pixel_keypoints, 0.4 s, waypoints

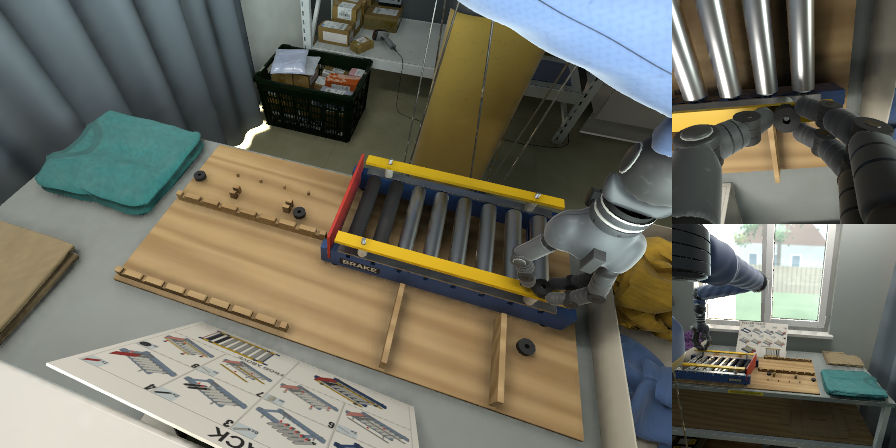R 346 99 568, 0 59 81, 89 36 -26, 20, tips 0 -22 177, 15 21 178, -15 21 178. Base. Camera 653, 0 -59 -81

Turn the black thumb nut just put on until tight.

R750529499702577503712597496t500504498i500496499m500498499 B500500500
